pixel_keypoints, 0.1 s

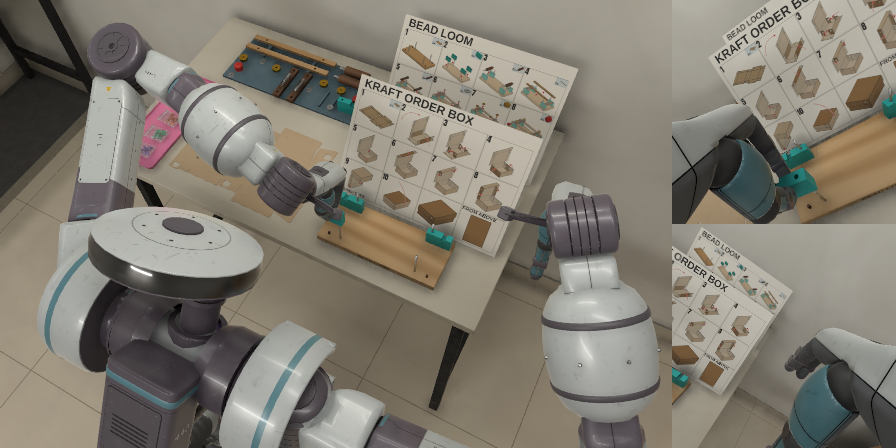R 373 24 1074, 4 53 85, 47 -76 45, 119, tips 21 -14 152, 30 130 154, 6 130 155. L -12 -35 1356, 5 53 85, -41 79 -47, 2, tips 21 -42 153, 24 -72 155, 9 -55 79. Base. Camera 2068, -5 -53 -85

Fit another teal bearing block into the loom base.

R731461500t500500500i500500500 L490428501492479502495471500t502484495i503517494m500500500 B500500500
